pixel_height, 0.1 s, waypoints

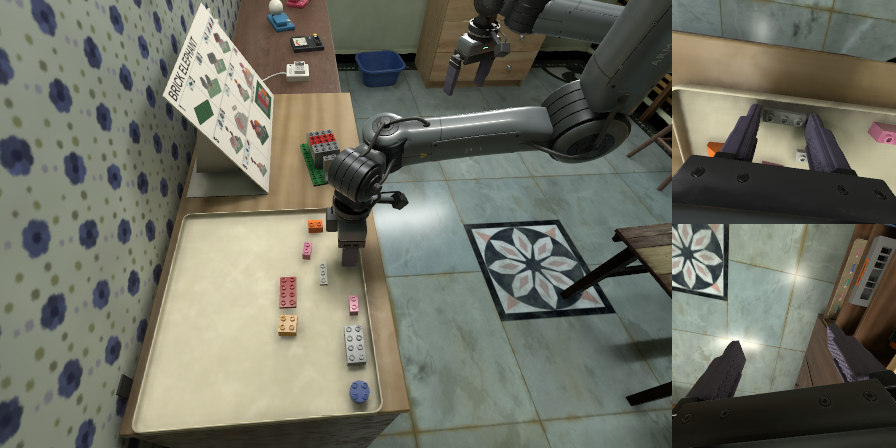R 355 482 854, 0 100 0, -89 0 -45, 94. L 40 586 392, 0 100 0, 2 0 -100, 51. Base. Camera 609, 2 79 61, 100 -3 0

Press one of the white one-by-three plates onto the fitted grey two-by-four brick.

R463084127 L347247027500500500479 B500500500
